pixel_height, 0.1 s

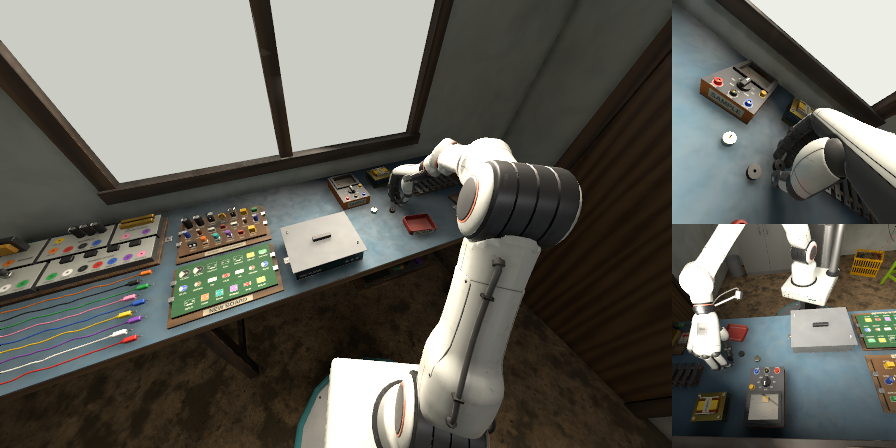R 252 579 706, 0 100 1, -36 -1 93, 15, tips 21 47 177, 34 85 178, 8 81 178, -15 61 79, -31 59 72. Base. Head 4 45. Camera 606, 0 71 70, 100 0 0

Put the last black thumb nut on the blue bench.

R397199027500500500486t500508498i499496499m500497499r500501500l501500500 B500500500 E500500
